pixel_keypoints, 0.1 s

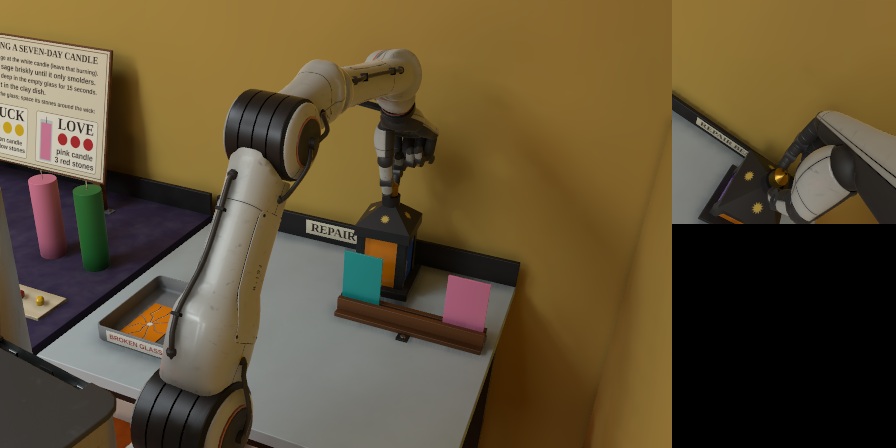R 115 -83 1430, -4 90 44, 37 -39 84, 17, tips 21 40 176, 22 94 178, 9 62 104, -14 58 89, -30 56 83. Base. Camera 1667, 4 -89 -45

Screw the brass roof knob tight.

R560355499554444498555432503t500500500i500500500m499500501r500500503l500500502 B500500500
